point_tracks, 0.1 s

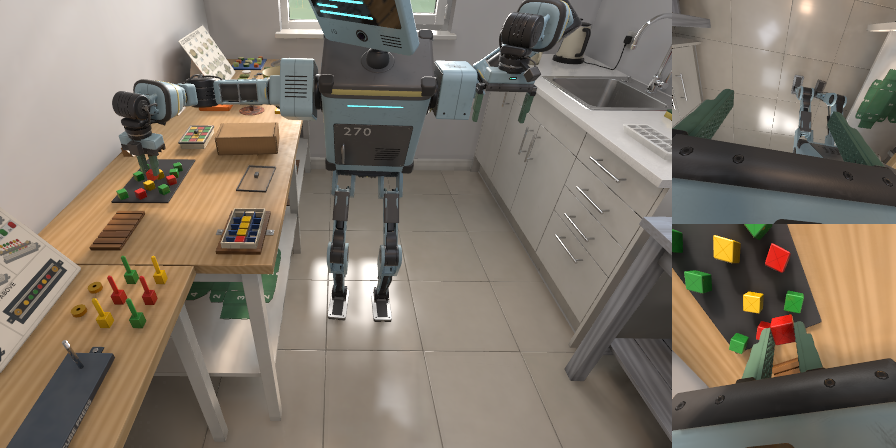R -573 -166 1174, -7 76 65, 98 19 -12, 24. L 430 -283 1005, -1 80 60, -100 -4 5, 110. Base. Camera 675, 1 -80 -60
0: (139.4, 134.0, 1.096)
1: (143.2, 168.0, 1.177)
2: (156.4, 170.5, 1.172)
10: (510.5, 68.8, 0.933)
11: (472.7, 115.3, 1.008)
12: (522.7, 116.8, 1.002)
base: (0.000, 0.000, 0.000)

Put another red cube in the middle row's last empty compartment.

0: (154.9, 138.3, 1.077)
1: (157.5, 172.0, 1.159)
2: (170.6, 174.4, 1.156)
10: (510.6, 68.8, 0.933)
11: (472.7, 115.3, 1.008)
12: (522.7, 116.8, 1.002)
